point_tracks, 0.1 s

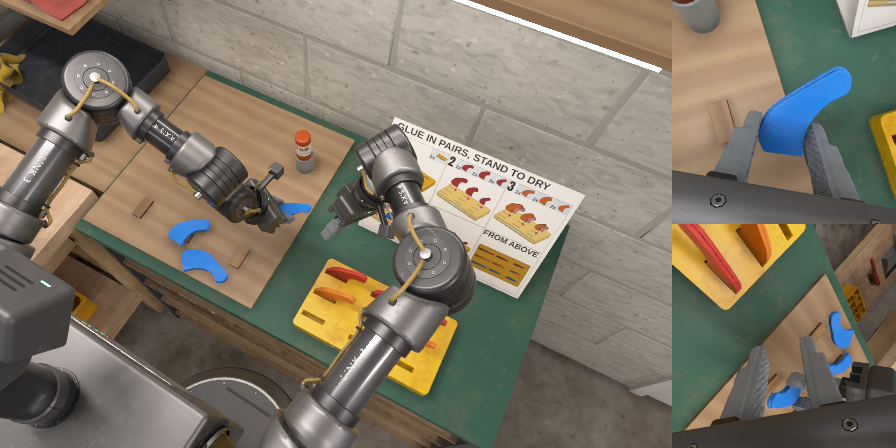R -6 16 1023, -52 54 66, -65 25 -71, 28. L -120 -29 1117, 38 9 92, 55 78 -30, 38. Base. Camera 1116, 1 -44 -90
0: (364.0, 197.5, 0.943)
1: (339.3, 227.5, 1.040)
2: (324.4, 233.5, 1.006)
10: (254.7, 203.3, 1.007)
11: (289.2, 220.0, 1.109)
12: (275.8, 200.4, 1.126)
base: (0.000, 0.000, 0.000)

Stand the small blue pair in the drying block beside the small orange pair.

0: (366.9, 185.1, 0.951)
1: (336.4, 215.7, 1.041)
2: (321.7, 218.2, 1.005)
10: (253.3, 210.7, 0.994)
11: (292.1, 223.6, 1.091)
12: (281.9, 203.7, 1.106)
